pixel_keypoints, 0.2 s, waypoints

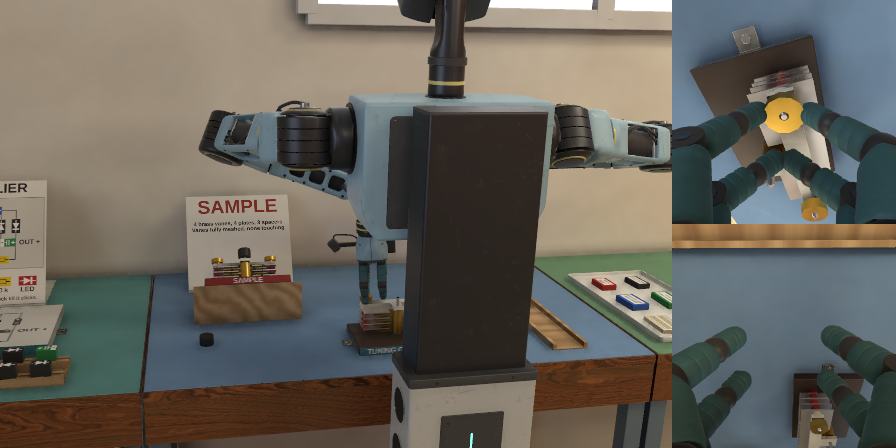R 356 66 1711, -11 96 25, 20 26 -94, 50, tips 18 -33 131, 19 33 131, -19 33 131, -19 -33 131. L 81 148 1615, 7 96 26, 7 -26 96, 20, tips 19 18 131, 19 -18 131, -19 -6 127, -19 6 126. Base. Camera 666, 2 -96 -26

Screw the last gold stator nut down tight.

R665465500650535502664551498i500500500m500500500r500500500 L533523497539603487532608499t500484494i500524489m500510495r500491495 B500500500
